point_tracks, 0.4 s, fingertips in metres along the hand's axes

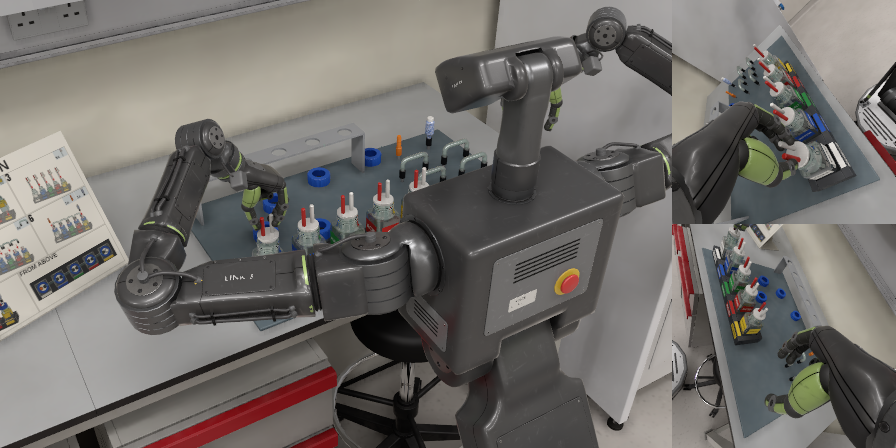R 378 -198 1506, 1 79 61, -97 -15 21, 52, tips 15 13 125, 24 80 125, 6 80 126, -10 40 65, -21 39 59. L -128 -6 1426, -1 79 61, -85 32 -42, 17, tips 15 -29 124, 24 -61 125, 6 -61 125, -10 -41 61, -21 -40 55. Base. Camera 1038, -2 -80 -60
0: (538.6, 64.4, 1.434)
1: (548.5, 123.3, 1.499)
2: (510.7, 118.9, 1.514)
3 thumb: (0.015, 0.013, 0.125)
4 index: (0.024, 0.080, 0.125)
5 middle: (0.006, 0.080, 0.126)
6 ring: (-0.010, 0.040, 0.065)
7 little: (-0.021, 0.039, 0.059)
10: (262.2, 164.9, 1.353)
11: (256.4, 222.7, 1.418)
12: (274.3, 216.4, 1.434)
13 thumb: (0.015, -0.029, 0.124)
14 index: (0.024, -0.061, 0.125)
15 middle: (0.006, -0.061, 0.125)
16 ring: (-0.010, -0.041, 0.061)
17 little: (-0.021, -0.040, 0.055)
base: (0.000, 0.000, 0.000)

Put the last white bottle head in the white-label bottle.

0: (538.6, 64.4, 1.434)
1: (548.5, 123.3, 1.499)
2: (510.6, 118.9, 1.514)
7 little: (-0.022, 0.040, 0.059)
10: (262.2, 170.1, 1.360)
11: (260.0, 226.3, 1.428)
12: (270.9, 222.5, 1.438)
13 thumb: (0.015, -0.034, 0.123)
14 index: (0.023, -0.058, 0.124)
15 middle: (0.006, -0.058, 0.124)
16 ring: (-0.010, -0.041, 0.062)
